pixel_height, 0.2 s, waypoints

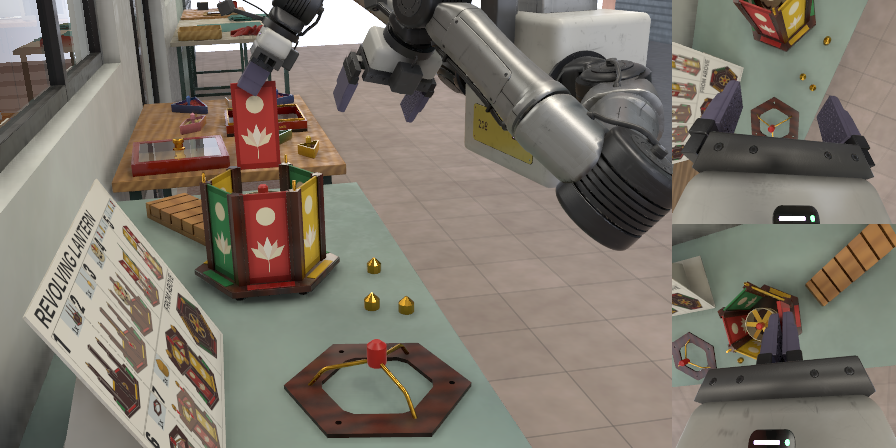R -161 218 1320, -55 83 -8, -14 0 99, 3. L 49 197 1021, -38 81 44, 91 24 34, 94. Base. Camera 548, -1 35 94, 100 3 0

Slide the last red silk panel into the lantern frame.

R249096309500500500497 B500500500
